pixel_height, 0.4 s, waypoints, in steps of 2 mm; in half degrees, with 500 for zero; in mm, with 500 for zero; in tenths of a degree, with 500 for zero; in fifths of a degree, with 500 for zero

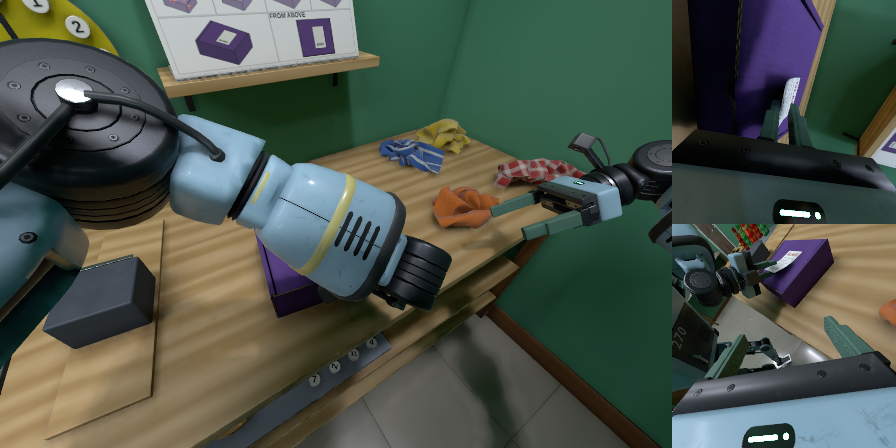R 311 305 338, -90 43 -6, 13 40 91, 105. L 0 364 336, -44 53 72, -20 -84 50, 13. Base. Head 0 43. Camera 1249, 0 68 73, 100 0 0

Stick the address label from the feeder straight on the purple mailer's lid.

R512219472 L339248444497501498500 B500500500 E499500
